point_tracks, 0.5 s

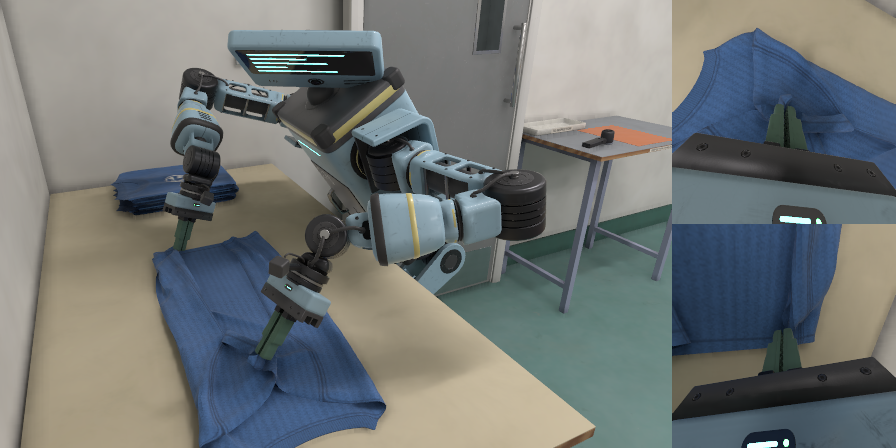R -379 52 1206, -27 96 5, -60 -13 -79, 2. L -113 203 804, -49 87 -5, -64 -32 70, 4. Base. Camera 572, 0 -91 -41
0: (191.5, 196.6, 1.200)
1: (182.9, 244.6, 1.215)
2: (175.2, 243.8, 1.198)
10: (301.3, 283.4, 0.810)
11: (261.1, 345.0, 0.812)
12: (269.1, 352.2, 0.796)
base: (0.000, 0.000, 0.000)

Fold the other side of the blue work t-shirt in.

0: (198.0, 196.3, 1.209)
1: (188.7, 243.9, 1.223)
2: (182.0, 243.2, 1.207)
10: (315.9, 285.1, 0.828)
11: (278.0, 345.4, 0.834)
12: (287.0, 353.2, 0.816)
